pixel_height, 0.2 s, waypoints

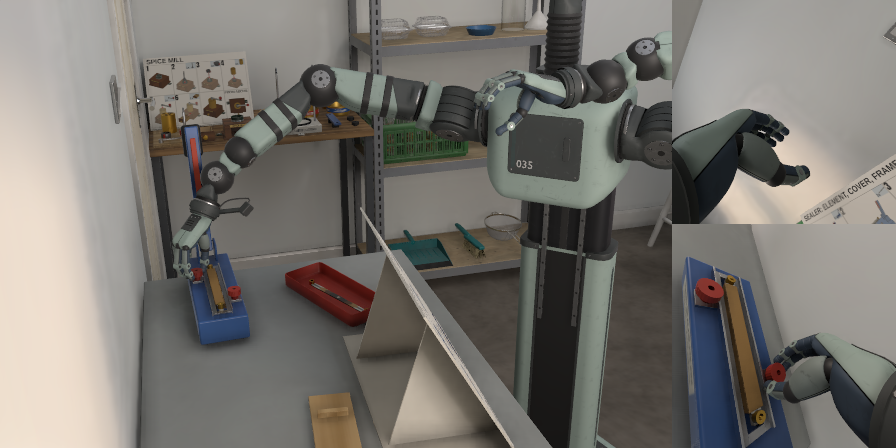R -318 675 1443, 1 100 0, -63 0 -77, 23, tips 13 21 105, 20 57 106, 5 56 106, -8 33 55. L 234 303 1189, -73 64 -24, 60 77 20, 49, tips 12 -8 104, 17 -70 105, 4 -70 105, -11 -71 102. Base. Camera 755, -1 37 93, 100 4 0

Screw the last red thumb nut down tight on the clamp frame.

R195270080500513501482t500510498i499495499m500496498r500500500 L490115452500500500501t500500500i500500500m500500500r500500500 B500500500
